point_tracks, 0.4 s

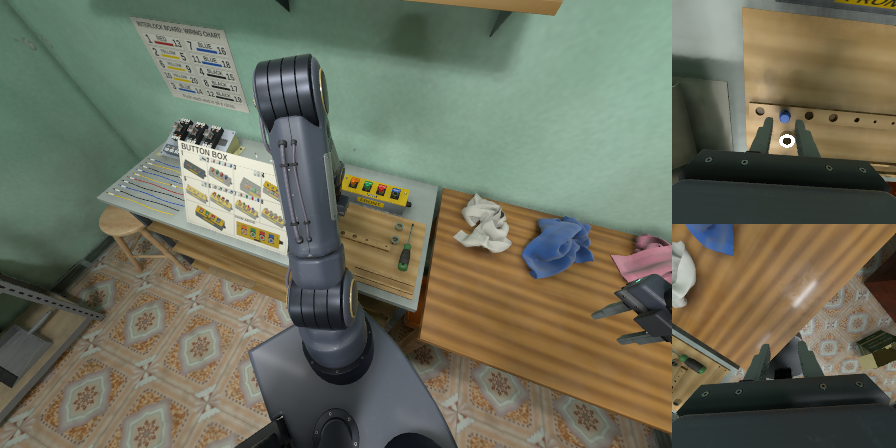R 536 197 466, 0 57 82, 44 74 -51, 39. L -19 -14 835, 0 57 82, 94 28 -19, 31. Base. Head 60 55. Camera 1533, 0 -57 -82
0: (687.6, 307.9, 0.368)
1: (597.6, 311.0, 0.482)
2: (629.1, 340.4, 0.451)
10: (328.9, 196.1, 0.737)
11: (336.6, 221.1, 0.831)
12: (322.7, 217.0, 0.840)
base: (0.000, 0.000, 0.000)
head: (1.043, 0.964)

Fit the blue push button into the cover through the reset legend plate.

0: (687.5, 307.8, 0.368)
1: (597.6, 310.9, 0.482)
2: (629.0, 340.3, 0.452)
10: (329.7, 202.8, 0.761)
11: (337.0, 226.4, 0.855)
12: (323.6, 222.3, 0.864)
